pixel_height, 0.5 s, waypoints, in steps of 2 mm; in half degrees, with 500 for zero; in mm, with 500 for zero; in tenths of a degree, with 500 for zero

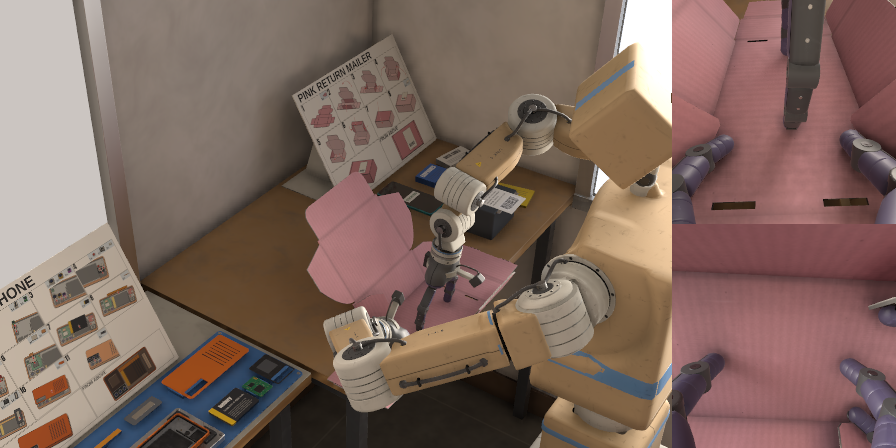R 199 1314 1588, -9 99 6, -57 0 -82, 95, tips 0 -57 148, 0 54 148. L 147 1320 1526, 47 56 68, 82 1 -57, 86, tips 0 54 146, 0 -49 147. Base. Camera 2135, 0 57 82, 100 0 0

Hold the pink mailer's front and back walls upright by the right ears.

R448273434461551502514t500494498i500508499 L409335404498500500507t500502499i500495500 B500500500
